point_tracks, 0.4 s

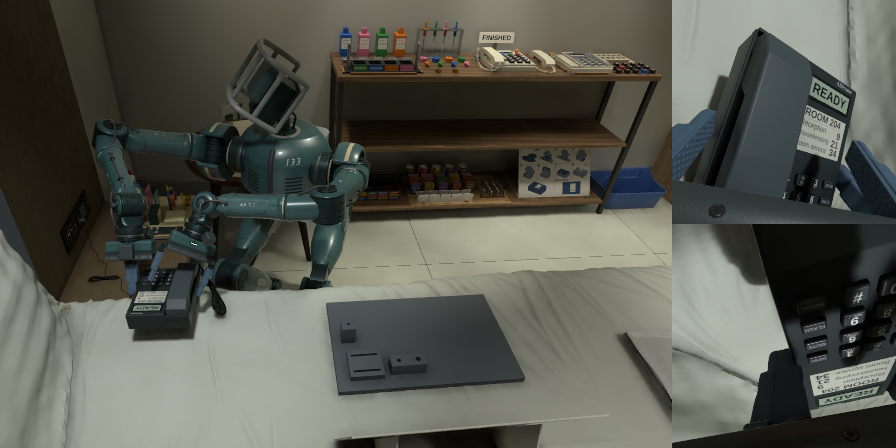R -505 162 1238, 3 100 3, 100 -3 8, 0. L -393 147 1222, -35 93 -10, -85 -36 -40, 110. Base. Camera 1547, 4 -81 -59
0: (130.0, 239.9, 1.235)
1: (128.0, 288.2, 1.237)
2: (136.3, 287.9, 1.239)
10: (193.4, 237.1, 1.234)
11: (148.8, 274.4, 1.196)
12: (200.2, 290.8, 1.248)
base: (0.000, 0.000, 0.000)

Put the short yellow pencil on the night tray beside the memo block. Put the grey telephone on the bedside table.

0: (147.7, 218.9, 1.291)
1: (147.3, 265.1, 1.294)
2: (155.1, 264.5, 1.296)
10: (204.4, 214.8, 1.290)
11: (160.6, 247.8, 1.251)
12: (208.3, 266.6, 1.303)
